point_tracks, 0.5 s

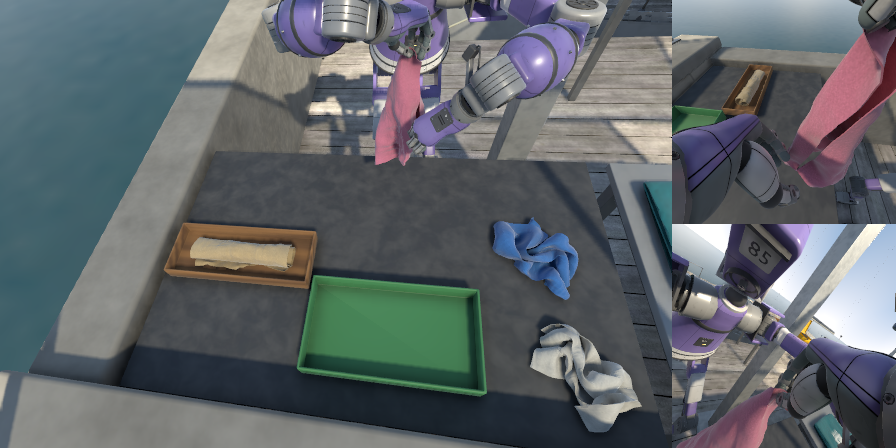R 147 -345 706, 36 29 89, 69 -72 -5, 0, tips 14 45 122, 22 56 125, 4 55 124, -12 51 122. L 212 -210 811, 19 -1 98, 89 -42 -18, 34, tips 15 -22 124, 21 -71 125, 4 -71 125, -13 -72 121. Base. Camera 1647, -11 -52 -85
0: (395.8, -0.8, 0.600)
1: (405.1, 53.9, 0.707)
2: (412.0, 46.4, 0.706)
3: (0.014, 0.045, 0.122)
4: (0.022, 0.056, 0.125)
5: (0.004, 0.055, 0.124)
6: (-0.012, 0.051, 0.122)
10: (431.4, 116.5, 0.694)
11: (438.5, 126.0, 0.807)
12: (416.4, 137.1, 0.816)
13: (0.015, -0.022, 0.124)
14: (0.021, -0.071, 0.125)
15: (0.004, -0.071, 0.125)
16: (-0.013, -0.072, 0.121)
base: (0.000, 0.000, 0.000)

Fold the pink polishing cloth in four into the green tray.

0: (395.8, -0.9, 0.600)
1: (405.0, 53.9, 0.707)
2: (412.0, 46.4, 0.706)
3: (0.018, 0.060, 0.115)
4: (0.020, 0.044, 0.120)
5: (0.004, 0.050, 0.122)
10: (431.4, 116.5, 0.694)
11: (438.5, 126.0, 0.807)
12: (416.3, 137.1, 0.816)
14: (0.021, -0.071, 0.126)
16: (-0.013, -0.073, 0.121)
